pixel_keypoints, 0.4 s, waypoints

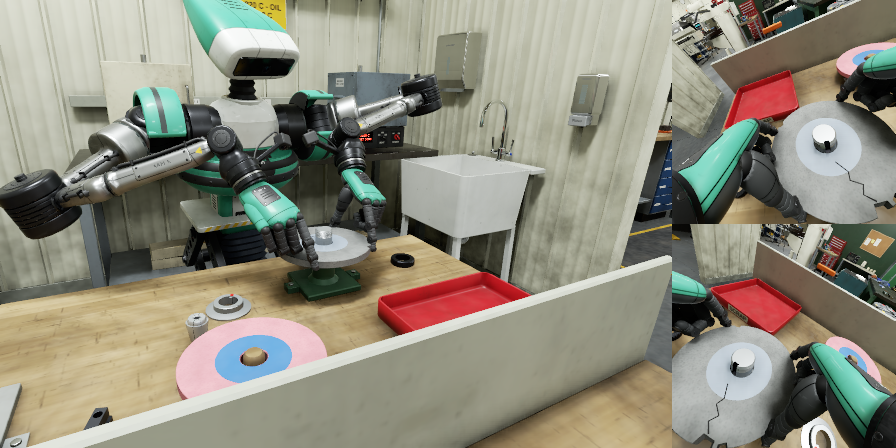R -74 52 711, 19 86 48, 65 26 -72, 76, tips 11 -15 121, 14 108 122, 6 44 74, -10 40 66, -22 39 59. L 29 26 796, -23 96 15, -65 -27 71, 76, tips 11 15 122, 14 -108 122, 6 -43 75, -10 -40 66, -21 -39 59. Base. Camera 365, 2 -95 -33

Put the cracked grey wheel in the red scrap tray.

R444446504448526497475546513t517512504i509484505m500500500r500500500l501500500 L525425494498505488524523500t519489504i509510504m500500500r500500500l500500500
